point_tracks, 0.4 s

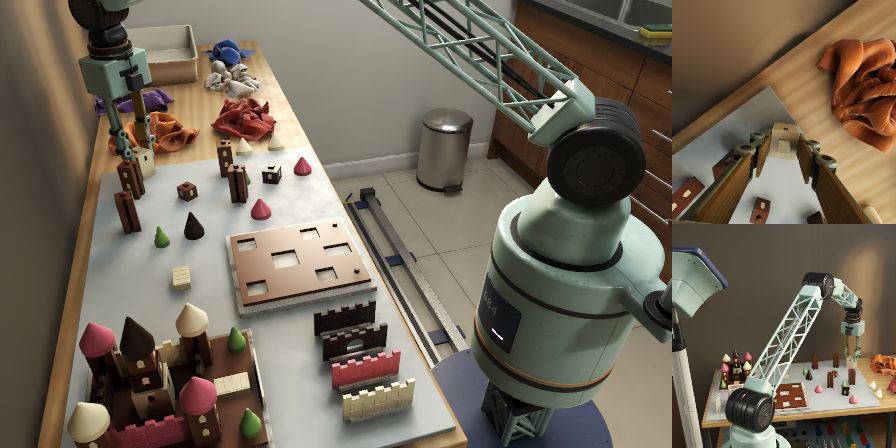R -484 -174 1242, 0 80 60, 46 -53 71, 43. Base. Camera 1454, 0 -80 -60
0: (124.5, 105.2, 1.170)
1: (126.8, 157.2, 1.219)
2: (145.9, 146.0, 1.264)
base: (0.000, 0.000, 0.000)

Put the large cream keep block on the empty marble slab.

0: (123.1, 93.4, 1.146)
1: (126.0, 146.7, 1.196)
2: (144.6, 136.1, 1.239)
